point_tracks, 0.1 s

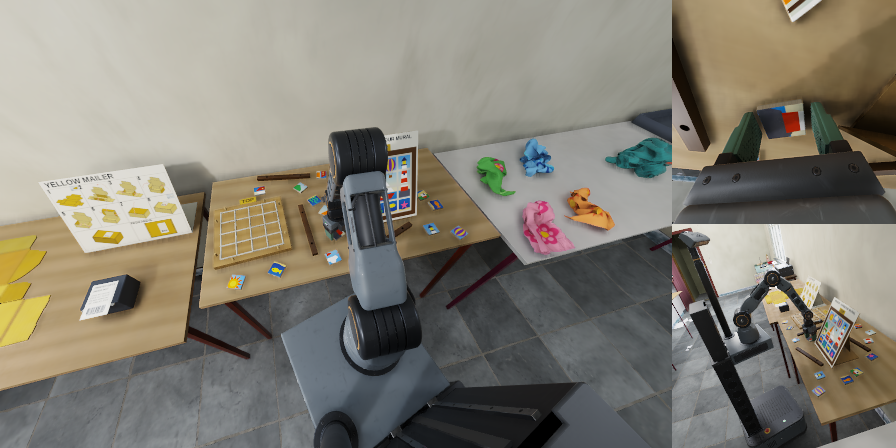R 3 28 901, 1 60 80, 78 -51 37, 62. Base. Camera 753, 0 -60 -80
0: (335.6, 210.7, 0.806)
1: (327.8, 235.3, 0.886)
2: (343.6, 224.8, 0.917)
base: (0.000, 0.000, 0.000)

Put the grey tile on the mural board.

0: (335.7, 211.0, 0.807)
1: (329.9, 234.2, 0.891)
2: (341.7, 226.3, 0.914)
